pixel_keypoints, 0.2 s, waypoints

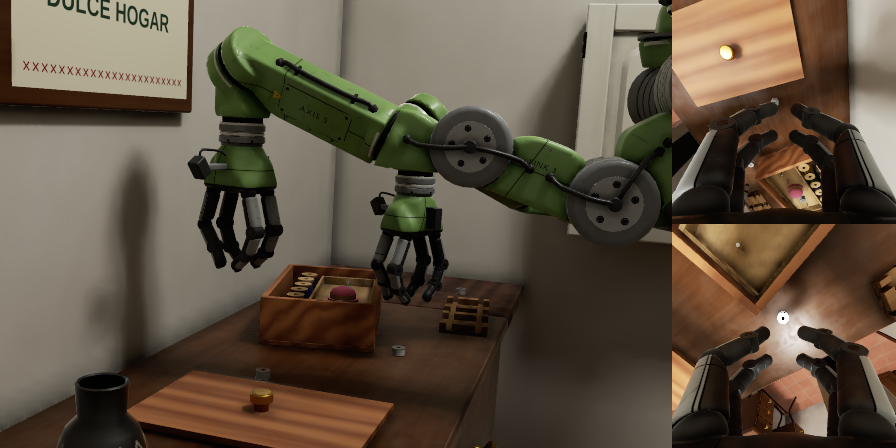R 109 103 1169, -5 99 14, 77 -5 63, 30, tips 19 -23 146, 18 23 146, -18 23 146, -18 -22 146. L -129 45 1019, -5 99 14, -82 -12 57, 13, tips 18 14 146, 18 -15 146, -18 -15 146, -18 14 147. Base. Camera 359, 5 -99 -14

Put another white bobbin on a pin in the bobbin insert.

R577511498560631496585625499t500500500i500501500m500500500r500500500 L405414500394546499410551501t500499500i500500500m500500500r500500500 B500500500
